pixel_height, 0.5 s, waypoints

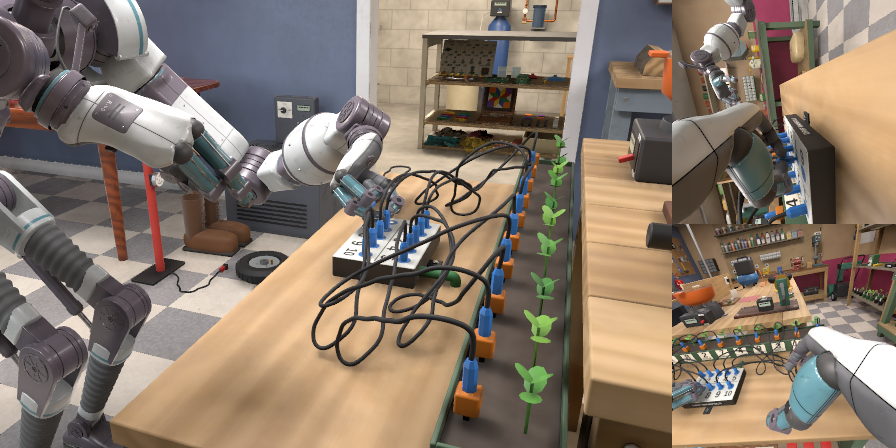R -148 213 662, 39 76 52, 81 -1 -59, 50, tips 21 9 154, 21 106 155, 9 55 93. L 85 349 918, 57 48 -67, 73 10 68, 0, tips 23 -43 133, 27 -68 136, 9 -56 79. Base. Camera 409, 0 37 93, 100 0 0

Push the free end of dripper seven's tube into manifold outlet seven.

R211186196500500500499t501500500m500500499 L386225045497501511501t506470481i507528478m500500500 B500500500
